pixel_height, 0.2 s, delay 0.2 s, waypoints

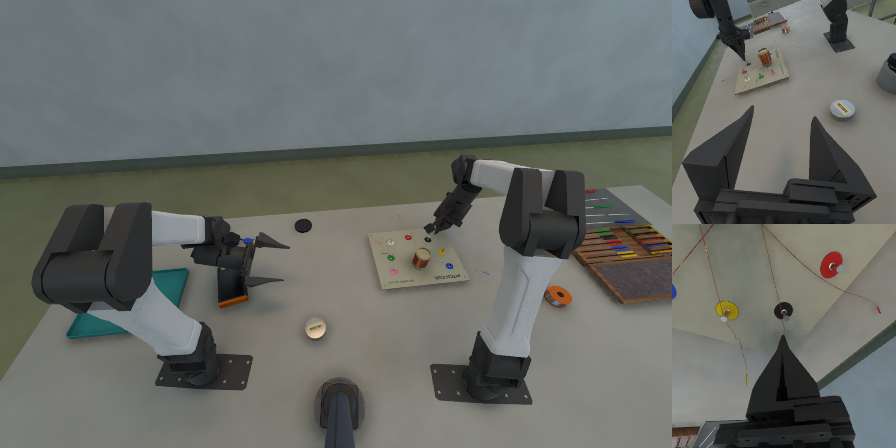R 318 616 537, -1 98 21, -76 -15 64, 0. L -128 516 351, 94 33 2, -13 42 -90, 75. Camera 645, 0 73 68, 100 0 0

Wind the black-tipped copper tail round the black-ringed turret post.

R428228028495501488500 L281262129500500500500
